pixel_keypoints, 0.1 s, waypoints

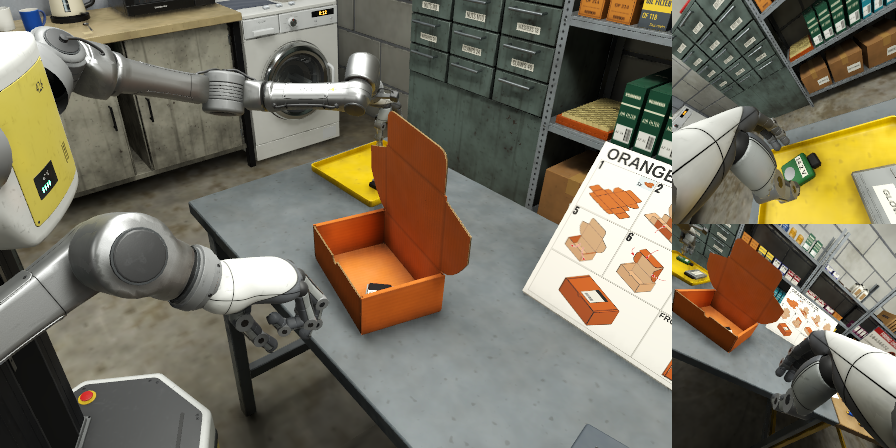R -61 131 650, 21 77 61, 88 -42 22, 26, tips 15 30 134, 25 71 136, 7 72 135, -11 44 72. L 138 -229 1441, 2 84 55, -54 47 -70, 57, tips 13 -14 134, 26 -87 136, 6 -88 135, -11 -43 71. Base. Camera 667, -3 -84 -55

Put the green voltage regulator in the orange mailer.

R419553500430675499468646501t500500500m500500499r500500500 L552315506542388505558371507t500500500i500500500m500500500r500499499 B500500500
